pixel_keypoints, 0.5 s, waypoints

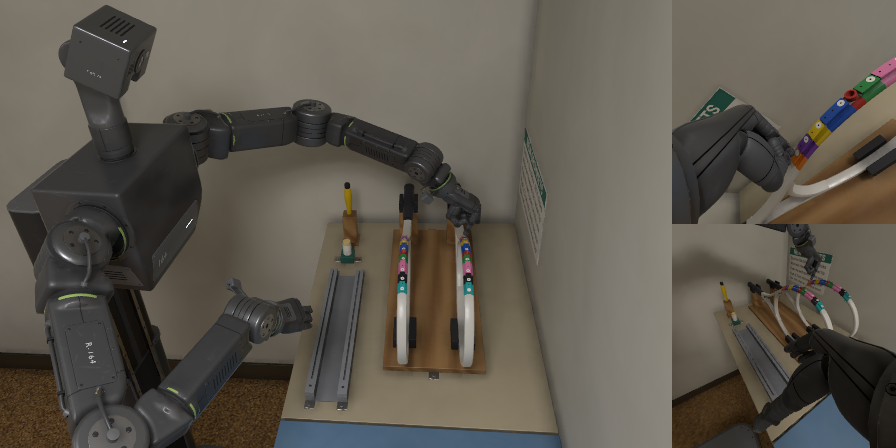R -113 189 1185, -27 40 87, 87 -28 40, 81, tips 13 -10 103, 18 89 104, 3 90 105, -11 90 102, -24 88 86. L 304 16 1411, 8 83 56, -99 -1 16, 0, tips 17 -37 68, 15 -41 105, 5 -37 62, -9 -34 56, -18 -33 50. Base. Camera 1097, -8 -83 -56

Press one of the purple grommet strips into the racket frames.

R454614499418654499464628499t500500500r500500500 L629447486t500500500i500500500m500500501r500500500l500500500 B500500500
